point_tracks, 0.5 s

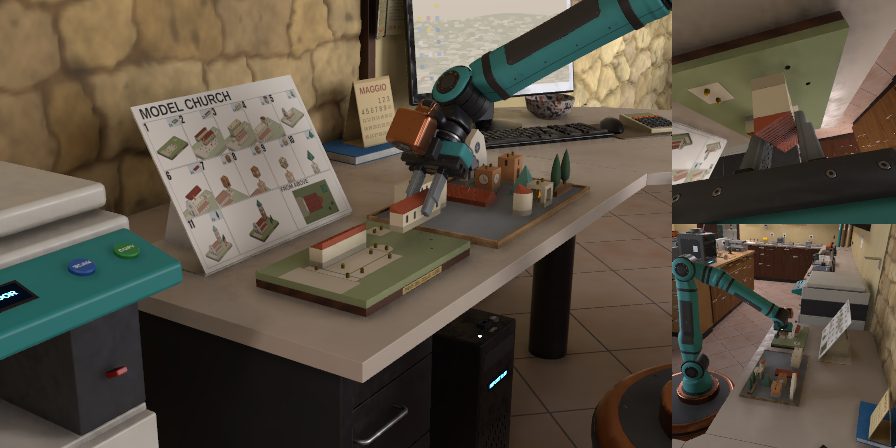R 140 -30 1534, -37 89 -28, 81 17 -56, 26. Camera 535, -1 -95 -31
0: (440.9, 144.8, 1.567)
1: (405.5, 203.4, 1.547)
2: (428.7, 207.6, 1.521)

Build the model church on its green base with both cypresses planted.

0: (408.4, 163.6, 1.472)
1: (373.0, 226.6, 1.447)
2: (390.8, 230.2, 1.428)
